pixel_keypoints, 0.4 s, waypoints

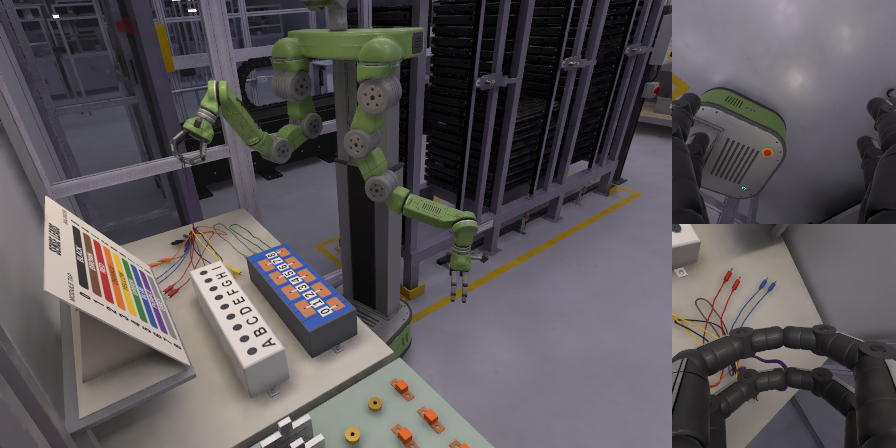R -487 -195 1254, -44 89 -9, -86 -45 -25, 0, tips 18 -6 131, 18 5 131, -18 7 132, -18 -6 131. L 439 222 1433, 6 87 48, -21 49 -85, 126, tips 18 74 147, 18 -74 147, -18 -74 147, -18 74 147. Base. Camera 1586, -6 -87 -49

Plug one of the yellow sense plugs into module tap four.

R351331481328375471320365469t500506496i500491494m500490494r500509494 L623549500 B500500500
